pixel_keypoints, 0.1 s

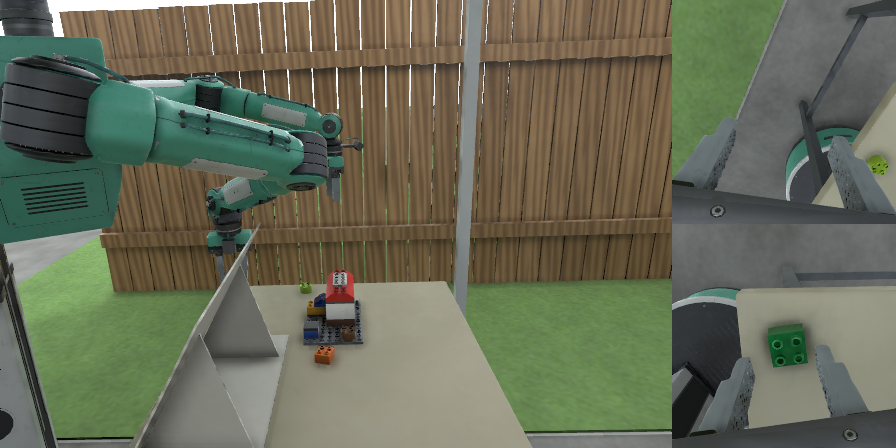R -274 138 1200, 4 96 29, 99 -8 12, 48. L -9 -89 1368, 3 96 28, 23 27 -93, 73. Base. Camera 521, -4 -96 -29

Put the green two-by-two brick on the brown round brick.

R393514501385579501411575501 L495397500500460500493451500 B500500500
